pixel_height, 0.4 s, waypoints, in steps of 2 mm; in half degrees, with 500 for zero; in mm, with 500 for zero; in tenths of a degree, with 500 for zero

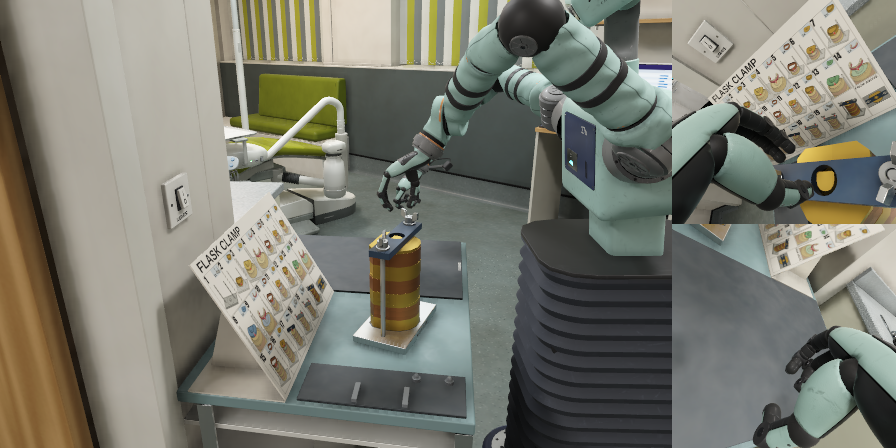R 192 515 1487, 0 100 0, -82 0 -57, 21, tips 13 16 91, 14 63 91, 6 36 63. L 118 350 1040, 0 100 0, 99 0 15, 30, tips 13 -18 105, 18 -60 105, 4 -61 105. Base. Camera 1396, -1 35 94, 100 4 0

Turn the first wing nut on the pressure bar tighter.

R406208440500500500501t500499499i500500500m500500500 L408199517500539499501t500500500i500501500m500501500 B500500500
